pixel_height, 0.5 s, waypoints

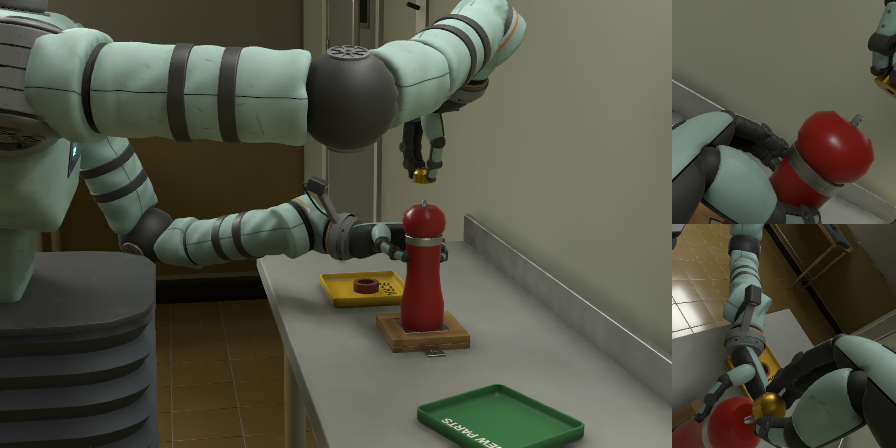R 110 207 1178, 0 100 0, -46 -1 89, 17, tips 13 24 104, 20 54 105, 5 53 105. L 111 317 1187, 42 11 -90, -91 0 -42, 37, tips 13 -13 104, 20 -63 105, 5 -63 105. Base. Camera 428, 0 23 97, 100 0 0

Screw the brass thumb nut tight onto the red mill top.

R424174215500500499486t501516495i499492498m500493497 L421253111500500500485t502482497i499508499m500508498 B500500500
